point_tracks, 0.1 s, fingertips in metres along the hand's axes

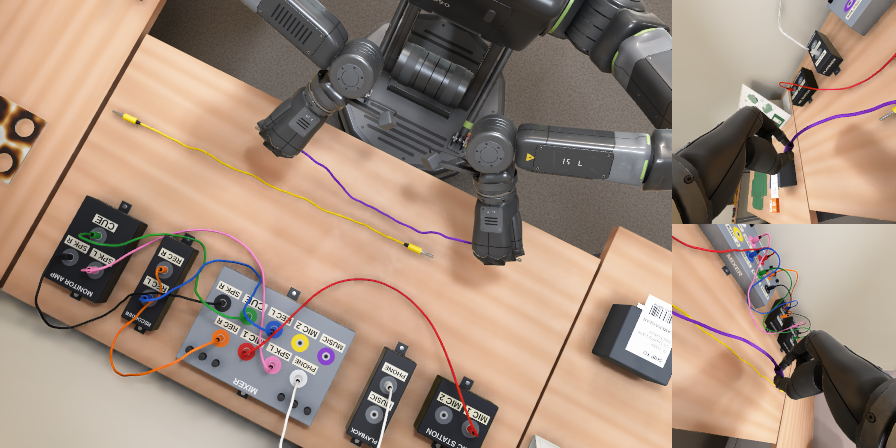R -104 -154 994, -48 -11 87, -50 85 -17, 1, tips 15 36 124, 16 59 126, 7 44 65, -10 42 57, -22 41 52. L 280 46 976, 46 35 81, 25 -93 25, 1, tips 15 -36 124, 16 -60 126, 7 -45 64, -10 -42 57, -22 -41 52. Base. Camera 1150, 1 -11 -99
0: (305.0, 133.2, 0.890)
1: (278.5, 130.0, 0.996)
2: (272.3, 139.8, 0.992)
3 thumb: (0.015, 0.036, 0.124)
4 index: (0.016, 0.059, 0.126)
5 middle: (0.007, 0.044, 0.065)
6 ring: (-0.010, 0.042, 0.057)
7 little: (-0.022, 0.041, 0.052)
10: (480.5, 225.8, 0.879)
11: (499.5, 244.1, 0.979)
12: (497.3, 255.6, 0.974)
13 thumb: (0.015, -0.036, 0.124)
14 index: (0.016, -0.060, 0.126)
15 middle: (0.007, -0.045, 0.064)
16 ring: (-0.010, -0.042, 0.057)
17 little: (-0.022, -0.041, 0.052)
base: (0.000, 0.000, 0.000)

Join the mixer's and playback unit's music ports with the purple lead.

0: (303.0, 160.7, 0.844)
1: (285.4, 163.1, 0.958)
2: (278.7, 172.6, 0.954)
3 thumb: (0.015, 0.044, 0.122)
4 index: (0.017, 0.053, 0.124)
7 little: (-0.021, 0.041, 0.052)
10: (476.5, 256.3, 0.834)
11: (483.3, 271.3, 0.944)
12: (482.8, 283.0, 0.938)
13 thumb: (0.016, -0.042, 0.122)
14 index: (0.017, -0.054, 0.124)
15 middle: (0.007, -0.044, 0.065)
16 ring: (-0.011, -0.042, 0.058)
17 little: (-0.022, -0.041, 0.053)
